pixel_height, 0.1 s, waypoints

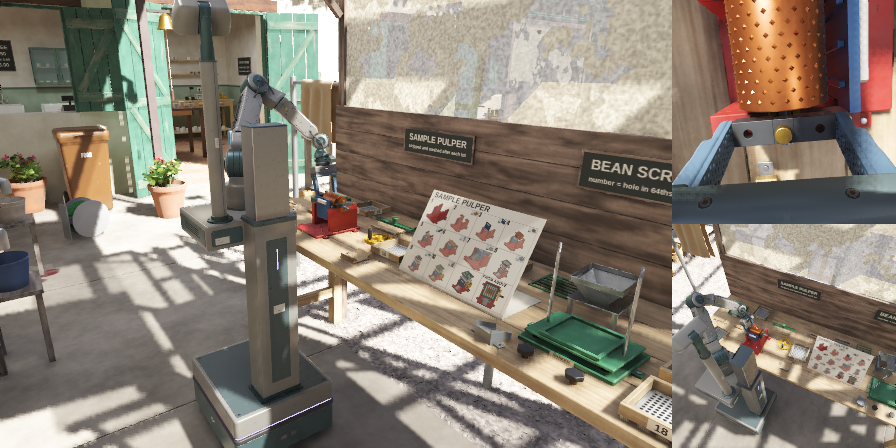R -42 508 2002, 12 98 -17, -82 0 -57, 80. Base. Camera 652, 0 31 95, 100 0 0

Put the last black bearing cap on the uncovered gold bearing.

R325194135500500500490
